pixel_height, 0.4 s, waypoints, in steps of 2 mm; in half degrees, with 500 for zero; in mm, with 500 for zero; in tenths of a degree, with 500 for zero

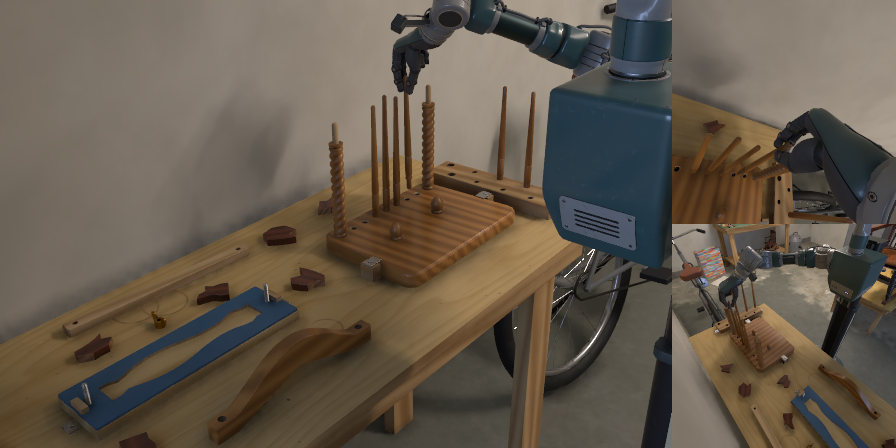R 124 469 1512, -5 99 10, -48 -11 87, 0, tips 15 40 125, 24 56 126, 7 55 125, -10 41 58, -21 39 54. Base. Camera 1558, -2 46 89, 100 5 0

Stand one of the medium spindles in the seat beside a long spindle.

R406091538500500500499t501508497i499496498m500497498r500500499l501500500 B500500500
